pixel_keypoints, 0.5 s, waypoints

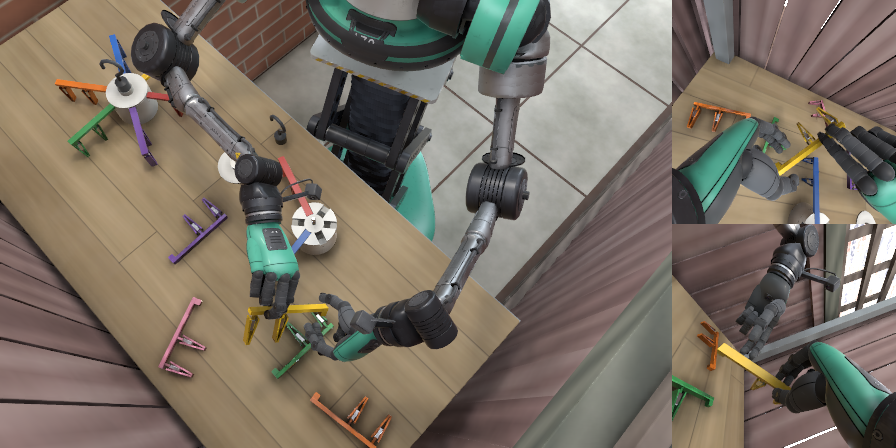R -106 135 834, -24 89 39, 51 46 -73, 10, tips 16 34 125, 21 59 126, 4 58 125, -10 40 66, -21 39 60. L -28 153 853, -58 -38 72, 33 -92 -21, 40, tips 15 -19 124, 23 -74 126, 6 -74 126, -10 -40 66, -22 -39 60. Base. Camera 1023, 0 -35 -94

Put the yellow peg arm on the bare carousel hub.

R418458531418522570418536582t499511497i500497499m501494498r500500500l500500500 L533760447509687490496732474t500499500i499500500m500500500r499500500l500500500 B500500500
